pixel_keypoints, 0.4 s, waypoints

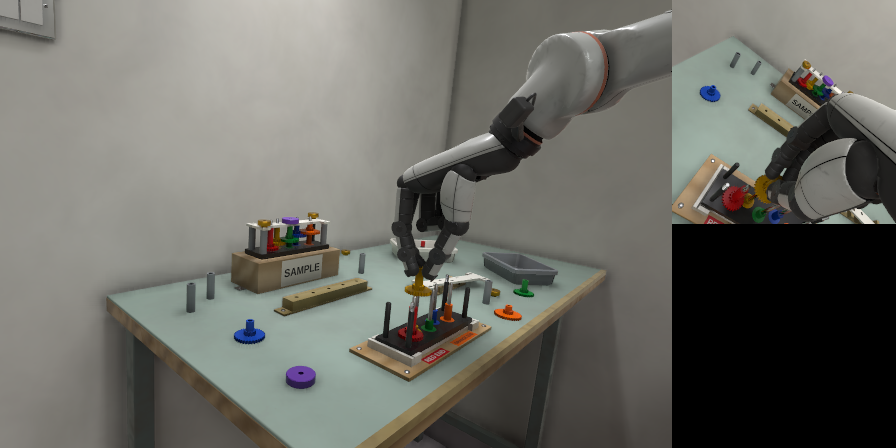R 124 56 573, -12 97 21, -72 -23 65, 0, tips 21 56 177, 34 77 178, 9 78 178, -14 59 87, -31 57 78. Base. Camera 1065, 7 -98 -17

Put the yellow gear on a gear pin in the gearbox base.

R600443502591571503579564503t500504499i499498499m500498499r500500500l500500500 B500500500
